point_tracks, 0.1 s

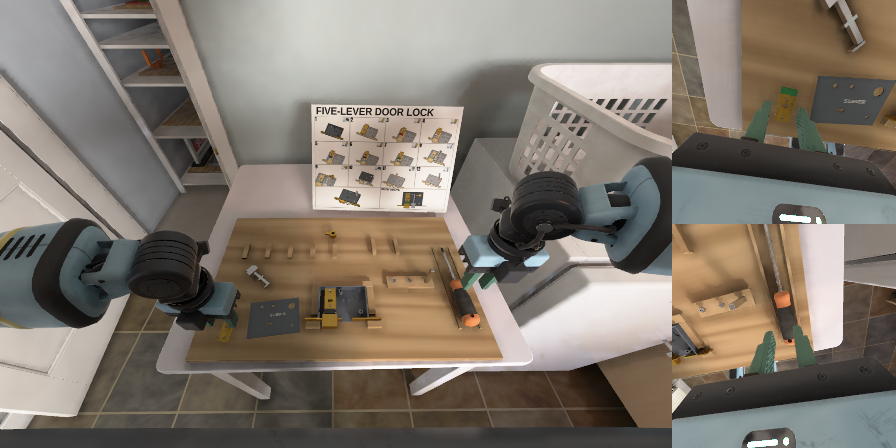R 276 115 472, 0 67 74, 100 -1 0, 26. L -230 193 479, 0 66 75, 100 3 -3, 36. Base. Head 0 48. Camera 1277, 0 -67 -74
0: (507.1, 244.6, 0.383)
1: (463.1, 281.3, 0.471)
2: (486.3, 281.2, 0.472)
10: (193.9, 292.6, 0.389)
11: (234.2, 319.9, 0.478)
12: (206.8, 318.5, 0.480)
base: (0.000, 0.000, 0.000)
head: (-0.001, 0.838)

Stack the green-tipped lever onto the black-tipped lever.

0: (507.0, 244.6, 0.383)
1: (463.1, 281.3, 0.471)
2: (486.2, 281.1, 0.472)
10: (194.1, 293.0, 0.390)
11: (234.3, 320.1, 0.479)
12: (206.9, 318.8, 0.480)
head: (0.000, 0.838)
